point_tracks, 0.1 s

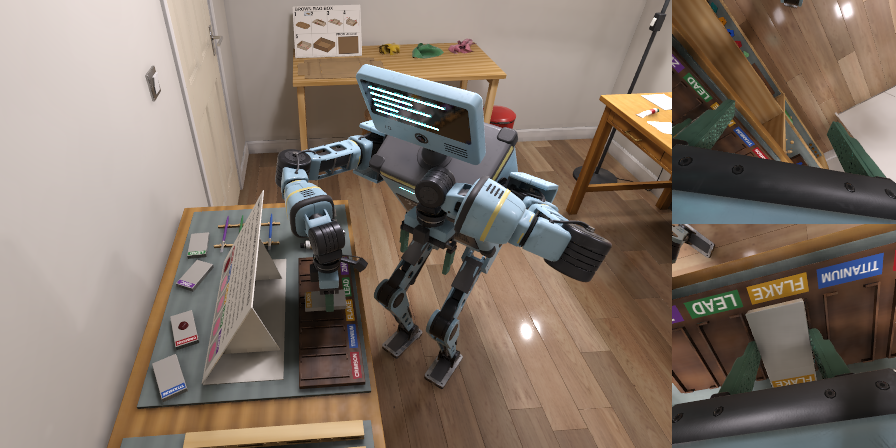R -19 195 1191, 2 78 63, 7 63 -77, 58. L 218 82 1103, 1 78 63, 75 41 -52, 110. Base. Camera 972, -1 -78 -63
0: (326.7, 264.0, 1.116)
1: (327.2, 285.7, 1.221)
2: (328.9, 307.8, 1.161)
10: (429.5, 218.2, 1.028)
11: (446.9, 268.7, 1.069)
12: (401.7, 245.1, 1.137)
base: (0.000, 0.000, 0.000)

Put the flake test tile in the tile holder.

0: (326.8, 266.2, 1.119)
1: (327.3, 288.5, 1.223)
2: (328.9, 309.2, 1.166)
10: (429.5, 218.0, 1.028)
11: (446.9, 268.5, 1.070)
12: (401.7, 244.9, 1.137)
